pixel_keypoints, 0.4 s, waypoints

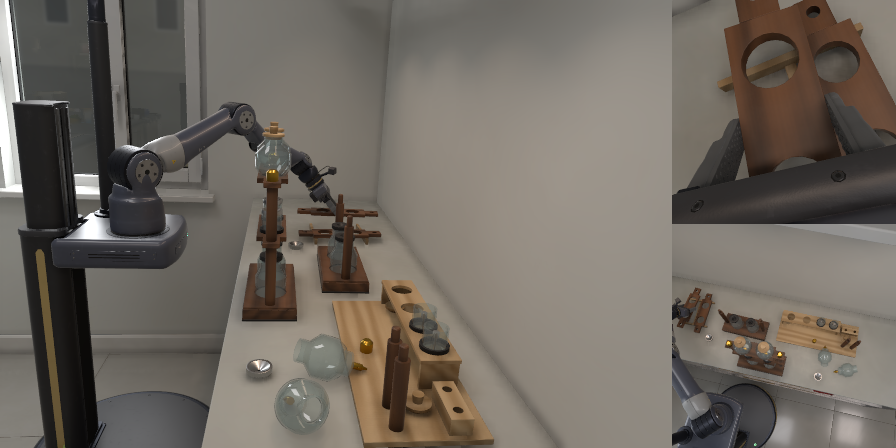R 4 -48 1915, 60 76 24, 4 28 -96, 71. Base. Camera 1399, 5 -96 -28

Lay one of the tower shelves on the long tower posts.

R485411446508451425499457431 B500500500
